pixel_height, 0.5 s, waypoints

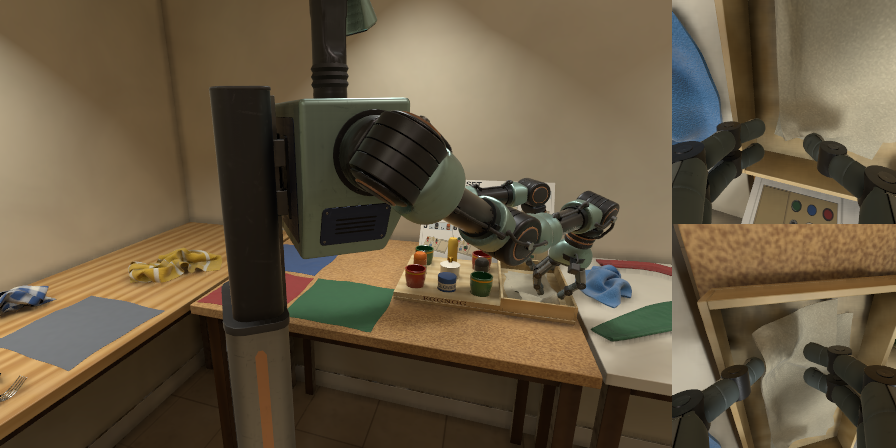R 536 450 907, -15 95 26, -92 -23 32, 32, tips 0 -25 145, 12 24 146, -12 24 146. L 600 451 1082, 28 95 9, -91 23 35, 31, tips 0 25 145, 12 -24 146, -12 -24 147. Base. Camera 510, -1 28 96, 100 2 0

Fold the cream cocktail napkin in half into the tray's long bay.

R559276100499500496501t500500500i500500500m500501500 L547251098500500498501t500500500i500500500m500500500 B500500500
